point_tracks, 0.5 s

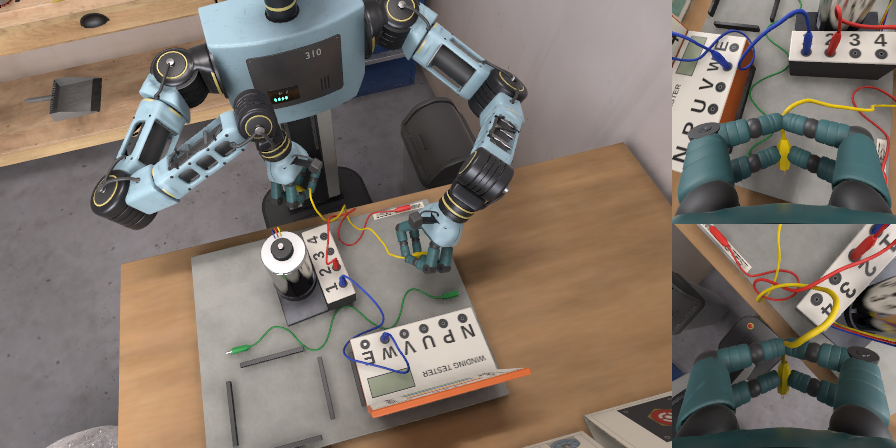R -63 -63 864, 33 54 77, -48 80 -36, 0, tips 19 -5 108, 19 6 108, -19 10 107, -19 -11 107. L 140 70 793, -46 69 57, -43 -73 53, 0, tips 19 5 109, 19 -7 109, -19 -10 107, -19 11 107. Base. Camera 848, -7 -47 -88
0: (280.2, 154.7, 0.771)
1: (307.4, 189.3, 0.867)
2: (302.6, 196.7, 0.860)
3: (0.019, -0.005, 0.108)
4: (0.019, 0.006, 0.108)
5: (-0.019, 0.010, 0.107)
6: (-0.019, -0.011, 0.107)
10: (445.9, 216.3, 0.725)
11: (405.2, 255.6, 0.799)
12: (410.6, 263.7, 0.788)
13: (0.019, 0.005, 0.109)
14: (0.019, -0.007, 0.109)
15: (-0.019, -0.010, 0.107)
16: (-0.019, 0.011, 0.107)
base: (0.000, 0.000, 0.000)

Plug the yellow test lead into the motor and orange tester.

0: (304.8, 156.6, 0.779)
1: (334.0, 204.7, 0.840)
2: (327.2, 210.5, 0.831)
3: (0.019, 0.005, 0.099)
4: (0.019, -0.010, 0.093)
5: (-0.019, -0.005, 0.093)
6: (-0.019, 0.005, 0.093)
10: (455.4, 230.4, 0.715)
11: (406.2, 272.7, 0.763)
12: (412.8, 280.9, 0.753)
13: (0.019, -0.007, 0.098)
14: (0.019, 0.011, 0.092)
15: (-0.019, 0.005, 0.095)
16: (-0.019, -0.005, 0.094)
